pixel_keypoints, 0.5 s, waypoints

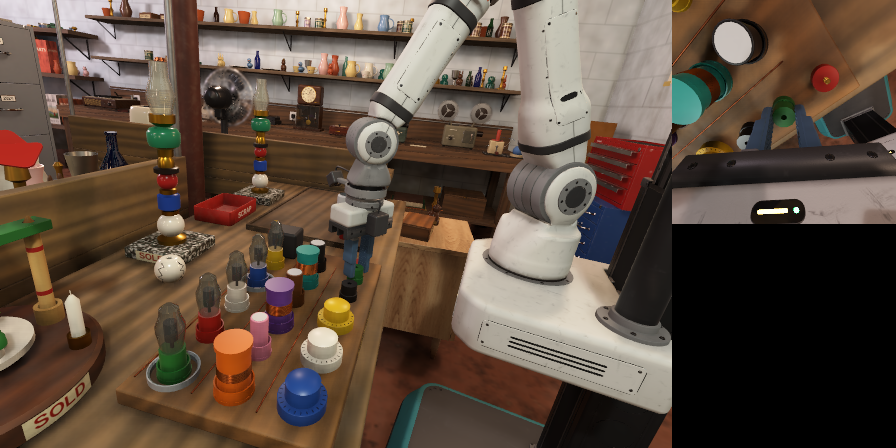R 37 78 625, -8 93 34, 75 -17 64, 25. Camera 340, 9 -93 -35

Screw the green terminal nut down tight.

R526468501513561530524564473
